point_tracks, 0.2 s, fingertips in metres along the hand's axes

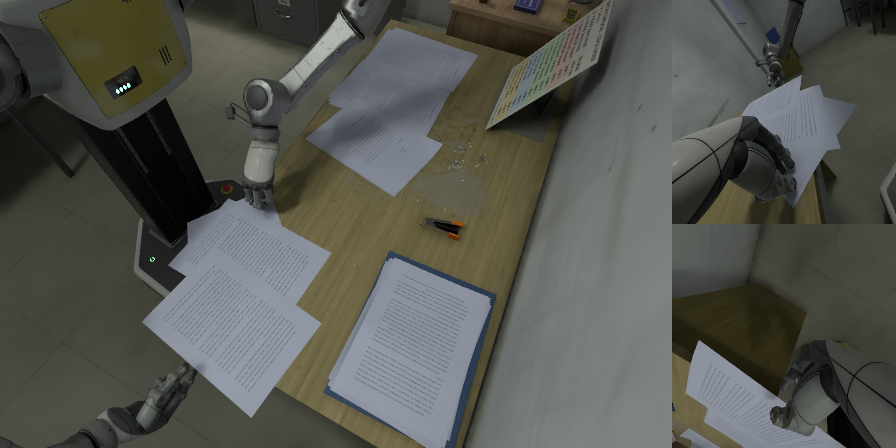R -281 282 721, 57 -70 43, 0 53 85, 14, tips 15 30 134, 16 72 136, 7 47 81, -11 43 72. L -178 -61 914, -1 57 82, 13 -81 57, 8, tips 16 -38 135, 26 -63 135, 7 -63 135, -11 -44 71. Base. Camera 761, 0 -53 -85
0: (135.1, 432.8, 0.669)
1: (182.8, 371.2, 0.707)
2: (188.7, 374.7, 0.736)
3 thumb: (0.015, 0.030, 0.134)
4 index: (0.016, 0.072, 0.136)
5 middle: (0.007, 0.047, 0.081)
6 ring: (-0.011, 0.043, 0.072)
10: (251.4, 161.9, 0.816)
11: (261.5, 192.8, 0.922)
12: (258.6, 202.0, 0.906)
13 thumb: (0.016, -0.038, 0.135)
14 index: (0.026, -0.063, 0.135)
15 middle: (0.007, -0.063, 0.135)
16 ring: (-0.011, -0.044, 0.071)
base: (0.000, 0.000, 0.000)

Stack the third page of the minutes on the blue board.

0: (143.3, 420.5, 0.678)
1: (191.5, 361.5, 0.718)
2: (195.8, 364.5, 0.741)
3 thumb: (0.016, 0.033, 0.134)
4 index: (0.017, 0.067, 0.135)
5 middle: (0.007, 0.047, 0.080)
6 ring: (-0.011, 0.043, 0.071)
10: (252.1, 162.6, 0.818)
11: (262.2, 193.0, 0.925)
12: (259.0, 203.0, 0.907)
13 thumb: (0.016, -0.036, 0.135)
